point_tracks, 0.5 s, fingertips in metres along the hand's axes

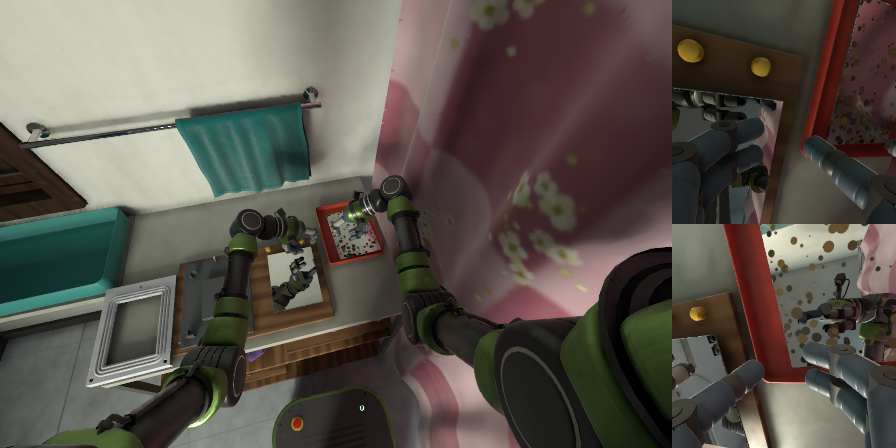R 32 31 940, -30 55 78, 94 6 32, 30, tips 0 -24 145, 12 22 146, -12 23 146. L -98 65 927, 31 40 86, 88 -46 -10, 30, tips 0 24 146, 12 -23 146, -12 -23 146. Base. Head -11 54. Camera 1662, 0 -58 -81
0: (358.2, 211.2, 0.846)
1: (337.6, 232.1, 0.932)
2: (351.7, 232.8, 0.948)
3 thumb: (0.000, -0.024, 0.145)
4 index: (0.012, 0.022, 0.146)
5 middle: (-0.012, 0.023, 0.146)
10: (287.8, 228.8, 0.823)
11: (311.3, 239.7, 0.924)
12: (297.9, 246.7, 0.929)
13 thumb: (0.000, 0.024, 0.146)
14 index: (0.012, -0.023, 0.146)
15 middle: (-0.012, -0.023, 0.146)
base: (0.000, 0.000, 0.000)
head: (-0.200, 0.949)

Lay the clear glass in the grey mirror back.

0: (330.6, 236.8, 0.800)
1: (309.0, 259.0, 0.874)
2: (323.9, 258.9, 0.895)
4 index: (0.012, 0.023, 0.146)
10: (245.1, 254.2, 0.768)
11: (277.0, 265.6, 0.861)
12: (262.8, 271.9, 0.870)
